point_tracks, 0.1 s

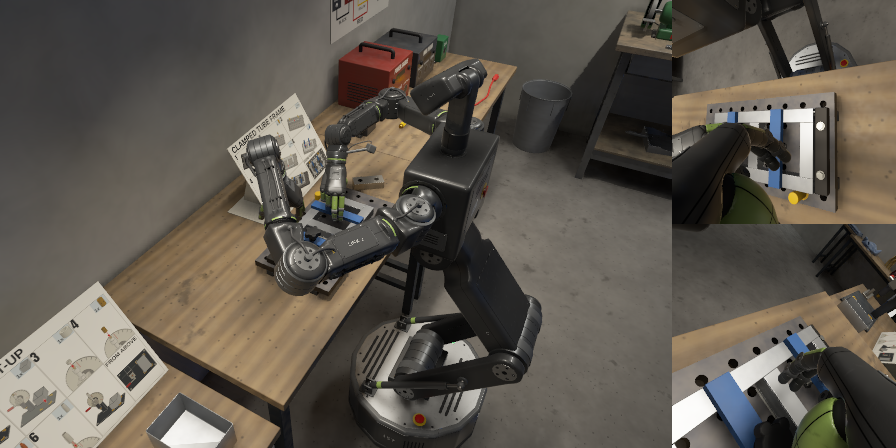R 9 -48 1525, -2 76 65, -9 65 -76, 77, tips 8 -2 123, 24 90 125, 6 90 125, -10 40 66, -22 39 59. L -151 -15 1274, -43 61 67, -89 -17 -42, 64, tips 15 -7 124, 24 -86 126, 6 -86 125, -10 -41 66, -22 -39 60. Base. Camera 1892, 1 -76 -65
0: (338.7, 175.4, 1.447)
1: (339.2, 197.8, 1.561)
2: (336.5, 217.4, 1.488)
3: (0.008, -0.002, 0.123)
4: (0.024, 0.090, 0.125)
5: (0.006, 0.090, 0.125)
6: (-0.010, 0.040, 0.066)
7: (-0.022, 0.039, 0.059)
10: (293.9, 186.9, 1.194)
11: (260.8, 214.4, 1.257)
12: (291.5, 220.2, 1.292)
13: (0.015, -0.007, 0.124)
14: (0.024, -0.086, 0.126)
15: (0.006, -0.086, 0.125)
16: (-0.010, -0.041, 0.066)
17: (-0.022, -0.039, 0.060)
base: (0.000, 0.000, 0.000)

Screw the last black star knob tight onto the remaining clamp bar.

0: (342.6, 178.6, 1.435)
1: (343.0, 200.8, 1.549)
2: (340.4, 220.7, 1.476)
3: (0.017, -0.001, 0.124)
4: (0.024, 0.091, 0.125)
5: (0.006, 0.091, 0.125)
7: (-0.021, 0.039, 0.059)
10: (293.9, 187.0, 1.194)
11: (260.7, 214.5, 1.257)
12: (291.6, 220.4, 1.292)
13: (0.016, -0.006, 0.124)
